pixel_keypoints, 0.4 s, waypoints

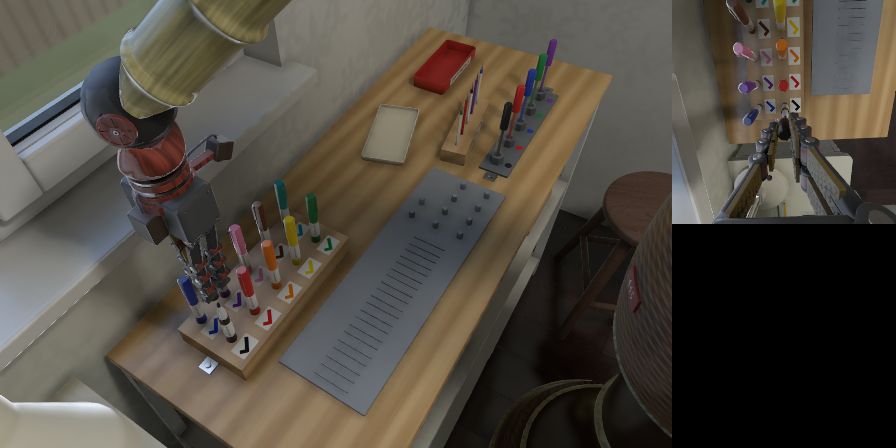R -169 71 698, 6 65 76, 83 39 -40, 15. Camera 755, -6 -65 -76

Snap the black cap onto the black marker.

R354522549372600538383610547
